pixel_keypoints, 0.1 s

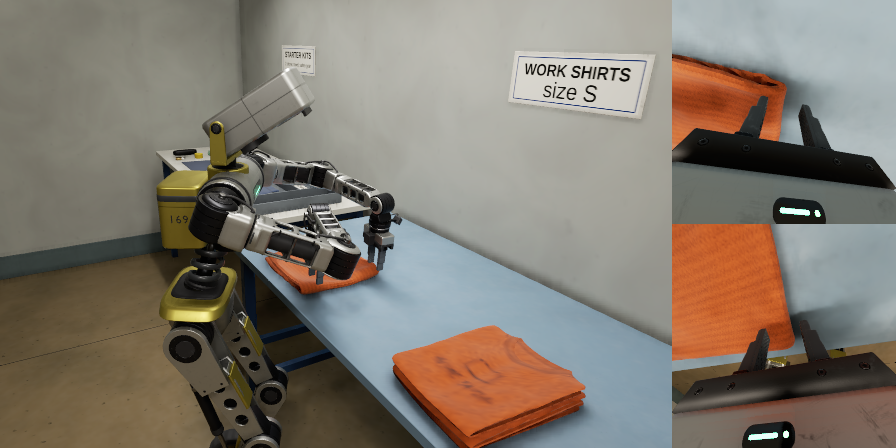R -62 159 1495, -6 90 43, 46 41 -79, 44. L 128 126 1594, -7 91 42, 46 40 -79, 44. Base. Camera 724, 2 -94 -34

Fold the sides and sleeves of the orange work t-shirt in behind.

R480527498473571497482587498 L541510500541566501531552500 B500500500
